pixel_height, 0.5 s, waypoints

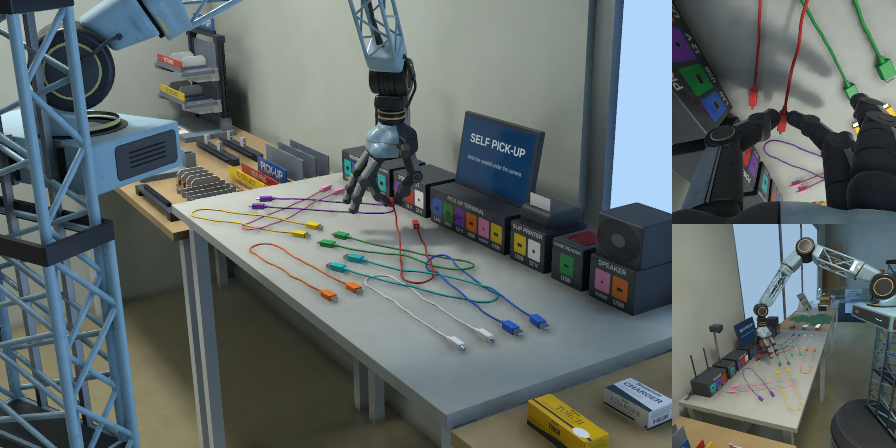R 102 625 1954, -1 100 6, -98 0 -21, 7, tips 0 -17 175, 30 95 176, 0 13 177, -30 95 176. Base. Camera 705, -1 33 94, 100 4 0

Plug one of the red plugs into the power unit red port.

R371181103499585500493t500515493i500500500m500477489r500500500 B500500500
